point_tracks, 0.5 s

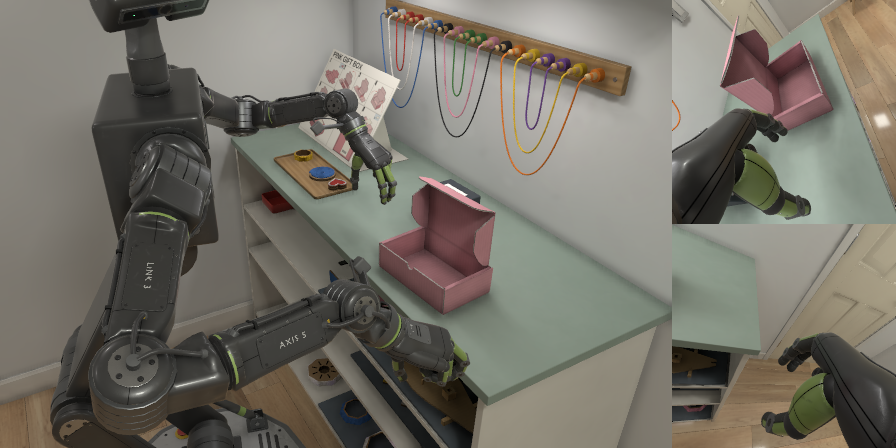R 145 236 948, 11 75 65, 99 -12 -4, 62, tips 15 8 124, 24 85 126, 7 85 126, -10 41 66, -21 39 60. L 83 -79 1446, 3 86 51, -72 -33 61, 83, tips 15 2 124, 24 -96 126, 6 -96 125, -10 -40 66, -21 -39 59. Base. Camera 1614, -2 -86 -51
0: (424.6, 322.7, 0.870)
1: (400.2, 373.7, 0.950)
2: (451.5, 368.2, 0.947)
3: (0.015, 0.008, 0.124)
4: (0.024, 0.085, 0.126)
5: (0.007, 0.085, 0.126)
6: (-0.010, 0.041, 0.066)
7: (-0.021, 0.039, 0.060)
10: (369.2, 144.7, 1.384)
11: (353.6, 184.2, 1.477)
12: (385.8, 197.0, 1.414)
13: (0.015, 0.002, 0.124)
14: (0.024, -0.096, 0.126)
15: (0.006, -0.096, 0.125)
16: (-0.010, -0.040, 0.066)
17: (-0.021, -0.039, 0.059)
base: (0.000, 0.000, 0.000)

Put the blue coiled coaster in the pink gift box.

0: (425.2, 323.8, 0.869)
1: (400.6, 374.6, 0.949)
2: (452.1, 369.2, 0.946)
4: (0.024, 0.086, 0.126)
10: (361.4, 138.7, 1.416)
11: (344.1, 178.7, 1.503)
12: (380.0, 188.7, 1.451)
13: (0.015, 0.003, 0.124)
15: (0.006, -0.097, 0.125)
16: (-0.010, -0.041, 0.066)
